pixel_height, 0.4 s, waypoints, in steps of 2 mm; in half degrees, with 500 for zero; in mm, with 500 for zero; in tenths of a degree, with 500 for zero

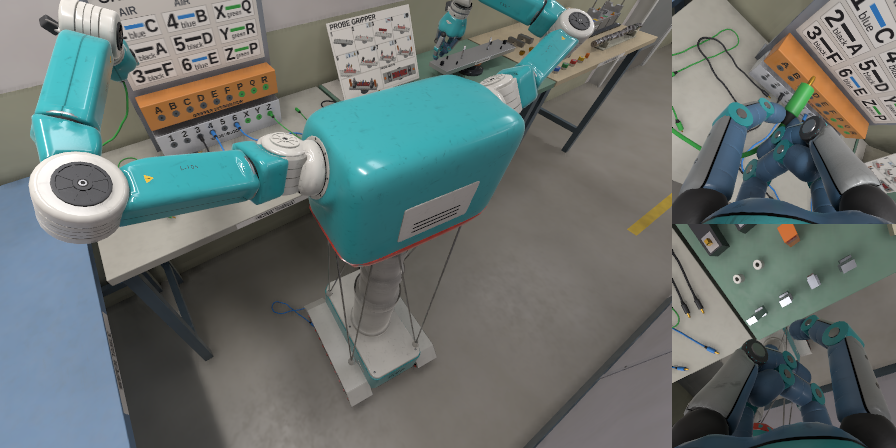R 347 479 1101, -15 98 14, 71 20 -67, 0, tips 0 17 96, 15 0 123, 0 -16 69, -15 0 123. L -461 341 686, -41 63 66, -35 -78 52, 0, tips 0 -17 96, 7 0 121, 0 16 69, -7 0 121. Base. Camera 1597, 1 78 62, 100 -1 0

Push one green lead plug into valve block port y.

R438054559t500506488i500500500m500499508r500500500 L163085599496501497500t500494489i488500492m500501507r512500492 B500500500
